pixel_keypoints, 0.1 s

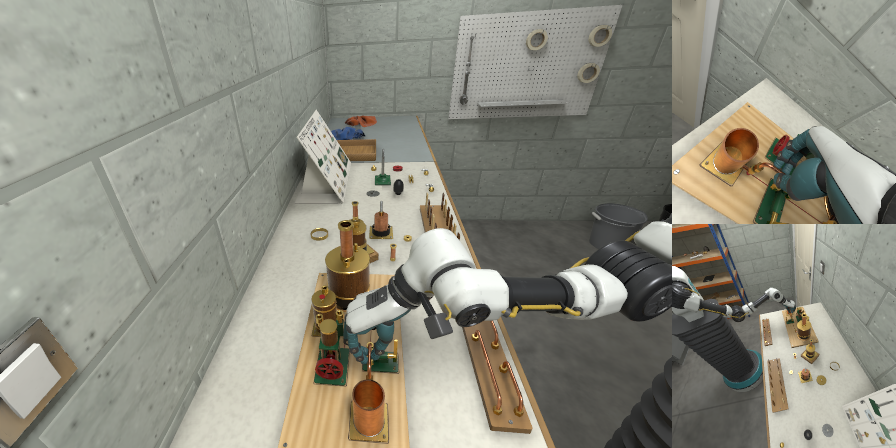R 59 227 571, 7 85 52, -99 2 10, 2, tips 14 39 125, 24 56 125, 6 56 126, -10 43 56, -22 42 51. Base. Camera 592, -6 -85 -52

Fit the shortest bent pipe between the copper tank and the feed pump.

R532621505537695505527694504t500512496i499494498m500493497r500499500l501499500 B500500500
